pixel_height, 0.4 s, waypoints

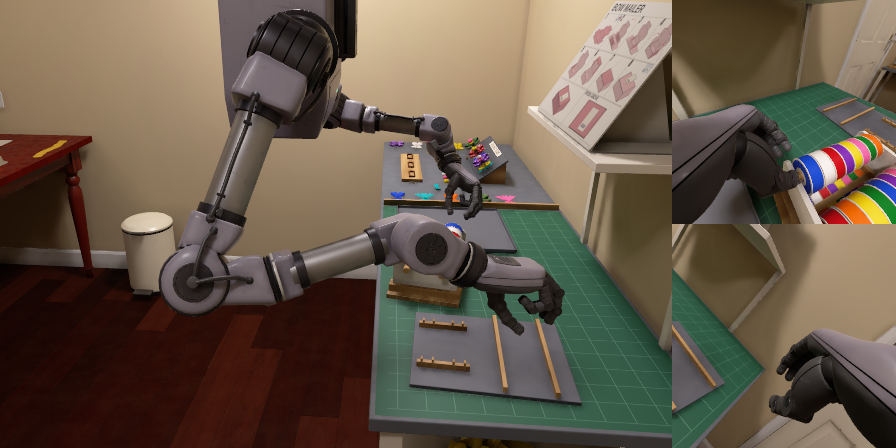R 293 453 736, 42 91 -4, 90 -41 17, 30, tips 15 24 124, 22 69 125, 5 69 126, -11 40 66, -27 38 59. L 322 530 1391, -29 78 -55, -91 -4 41, 27, tips 15 -26 124, 22 -68 125, 5 -67 125, -11 -40 66, -27 -38 59. Base. Camera 670, 0 38 93, 100 0 0

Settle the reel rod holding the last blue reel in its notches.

R530318218500501501500t500500501i500500500r500500499l500500500 L459216115467493494501t500501500i500500500m500499500r500500499l500500499 B500500500
